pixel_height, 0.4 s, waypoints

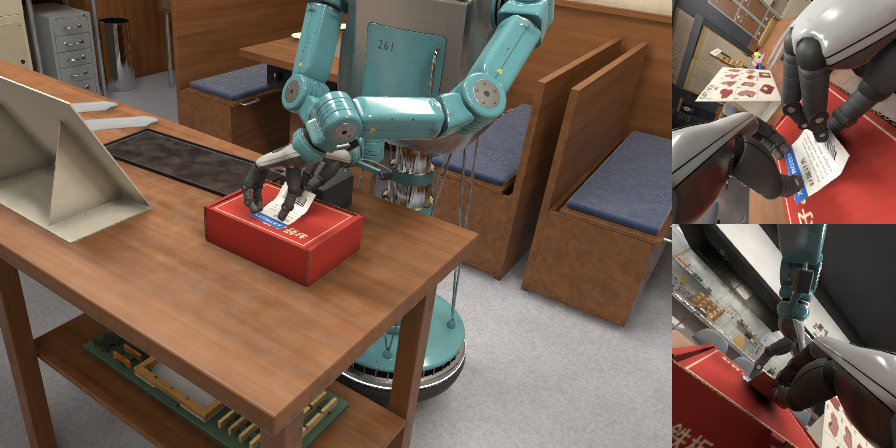R -38 523 1068, -54 62 -57, -42 -79 -45, 0, tips 15 39 124, 21 49 125, 4 52 125. L -88 536 1009, -13 97 -20, 89 3 -45, 36, tips 15 -21 125, 21 -72 125, 4 -73 125. Base. Camera 630, 3 48 87, 100 -6 0

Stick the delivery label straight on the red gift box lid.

R298189107500500500501t501504499i500495498m500499500 L277212077508500495499t501500500i500500500m500500500 B500500500
